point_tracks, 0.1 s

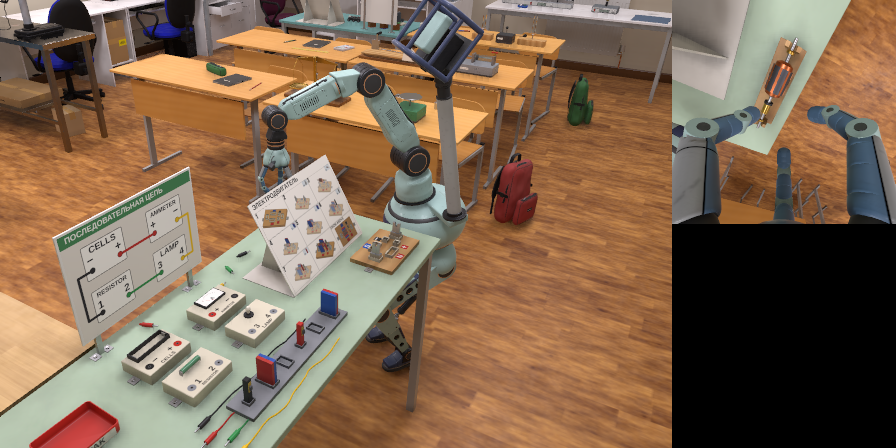R -203 -128 2050, 0 88 47, -82 -27 51, 61, tips 0 -39 147, 33 19 147, -33 19 146. Base. Camera 1054, 1 -86 -51
0: (275.4, 154.4, 1.993)
1: (286.0, 189.3, 2.029)
2: (268.2, 183.7, 2.070)
3: (0.000, -0.039, 0.147)
4: (0.033, 0.019, 0.147)
5: (-0.033, 0.019, 0.146)
base: (0.000, 0.000, 0.000)

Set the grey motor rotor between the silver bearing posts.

0: (275.2, 164.1, 1.975)
1: (286.5, 198.6, 2.016)
2: (267.6, 193.0, 2.053)
4: (0.034, 0.019, 0.147)
